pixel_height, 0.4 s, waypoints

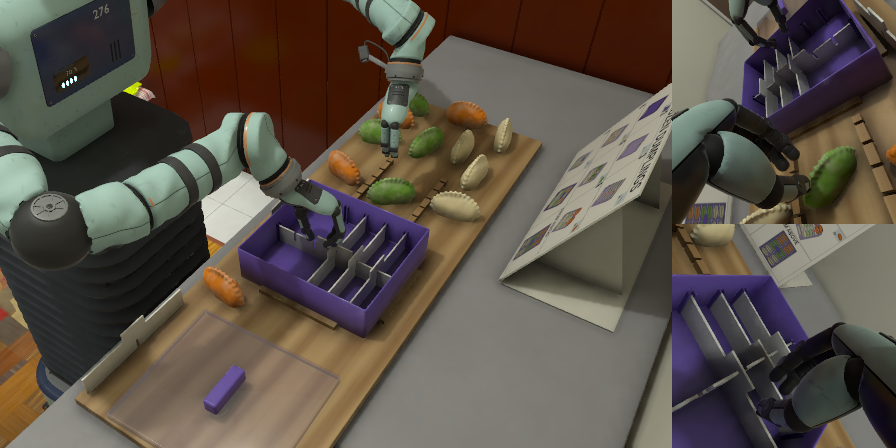R -18 736 758, 0 100 0, 98 0 -21, 16, tips 13 26 105, 18 56 106, 3 53 106. L 104 718 968, 4 100 2, 18 -2 98, 14, tips 13 -26 104, 18 -53 105, 4 -53 105. Base. Camera 842, 1 68 73, 100 -1 0

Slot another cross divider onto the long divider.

R289245109500447500499t500500500i500498500m500500500 L362155121504553494501t500500500i500500500m500500500 B500500500
